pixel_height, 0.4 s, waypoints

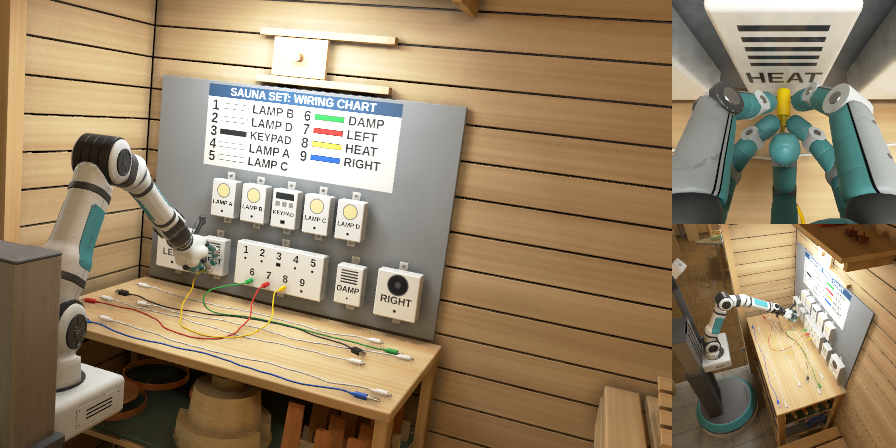R -334 511 1933, 29 63 72, 36 63 -69, 21, tips 0 -24 147, 24 -8 147, 6 8 145, 13 -17 93, -10 -5 146. Base. Camera 609, 2 17 98, 99 -11 0

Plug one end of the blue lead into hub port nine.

R203267099500500500505t500499501i500500500m504505501r500500500l495500501 B500500500
